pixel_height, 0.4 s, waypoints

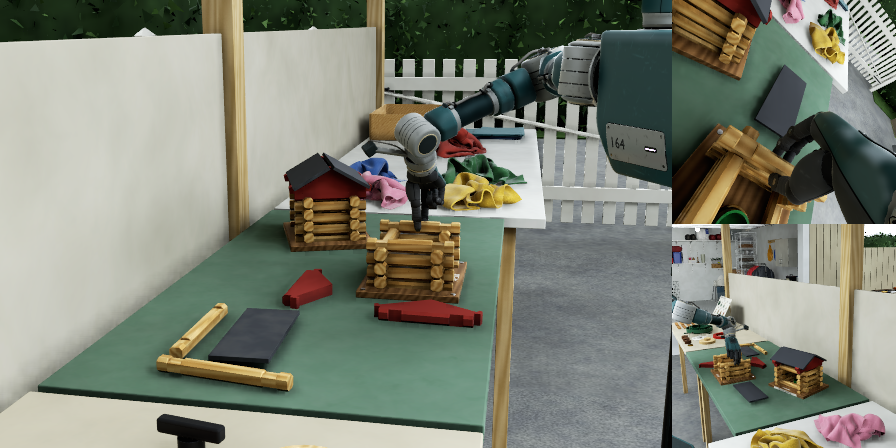R 175 418 1761, 3 100 -6, 22 5 97, 18, tips 15 28 125, 24 60 126, 6 61 125, -10 43 56, -22 42 51. Base. Camera 524, 0 23 97, 100 1 0

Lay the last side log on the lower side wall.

R418223105500500500506t500496500i500503500m500504500r500500500l500500500
